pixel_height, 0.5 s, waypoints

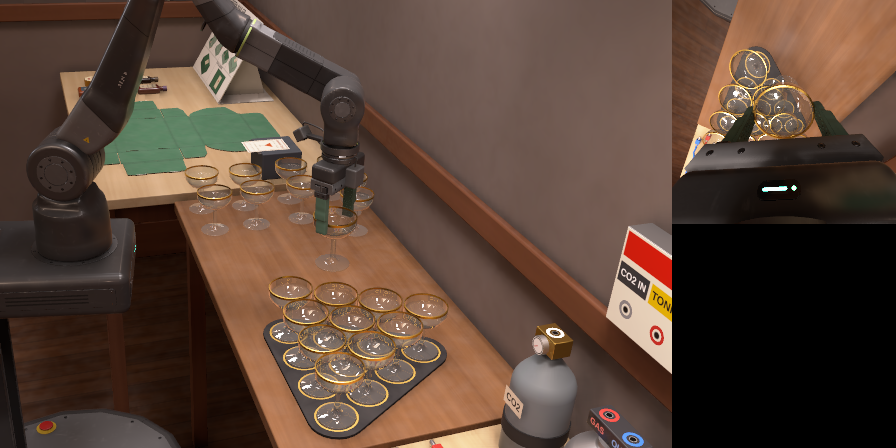R 38 672 1344, 0 100 0, 53 0 85, 81. Base. Camera 908, 3 45 89, 100 -6 0

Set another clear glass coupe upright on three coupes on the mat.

R347259258499500500496 B500500500
